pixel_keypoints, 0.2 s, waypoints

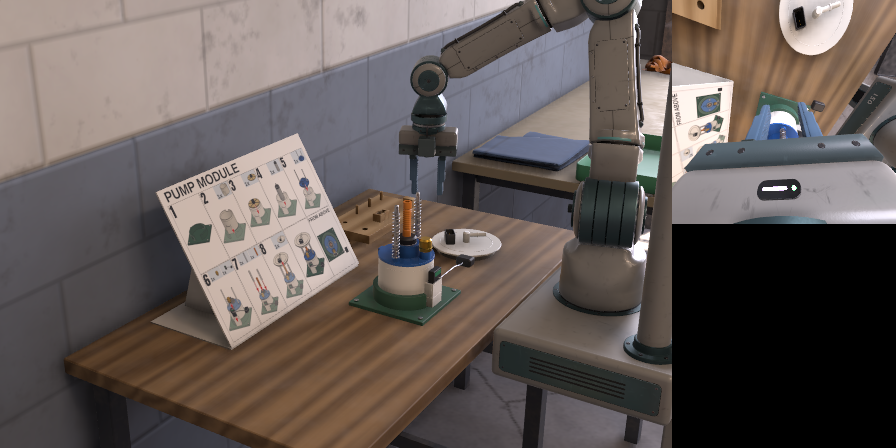R 181 -72 1847, 1 93 37, 98 5 -17, 39. Base. Camera 808, -1 -93 -37

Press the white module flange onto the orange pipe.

R597364511582447513609452508 B500500500
